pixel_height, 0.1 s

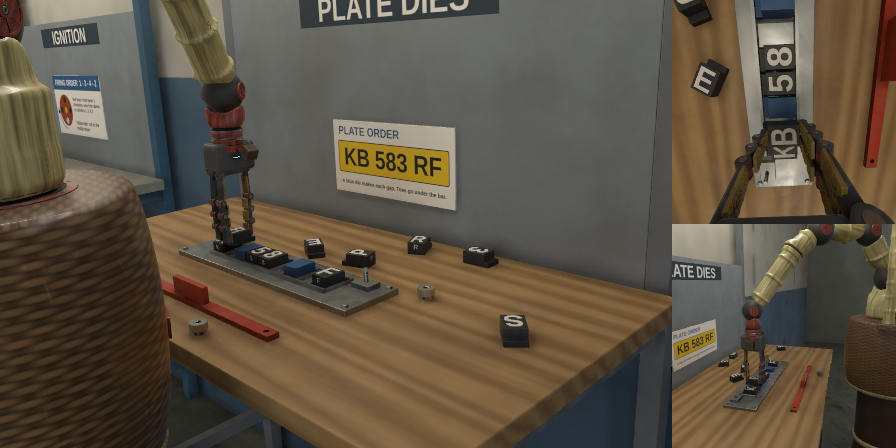R -228 368 1329, -1 100 -1, -73 -1 -68, 47. Base. Camera 440, -2 27 96, 100 6 0

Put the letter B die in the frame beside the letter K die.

R235232061500500500492 B500500500
